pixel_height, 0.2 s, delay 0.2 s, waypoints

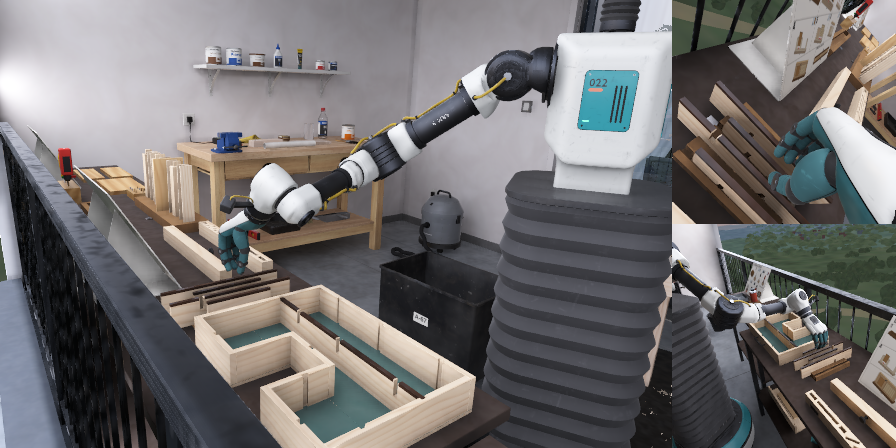R -210 394 1010, 0 100 -1, -77 0 63, 17, tips 15 31 125, 21 63 126, 4 63 125, -12 64 122, -27 65 109. Base. Camera 509, 1 28 96, 100 -3 0

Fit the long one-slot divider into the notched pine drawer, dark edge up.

R221260115501528499501t500500500i500500500r500499500l500500500 B500500500
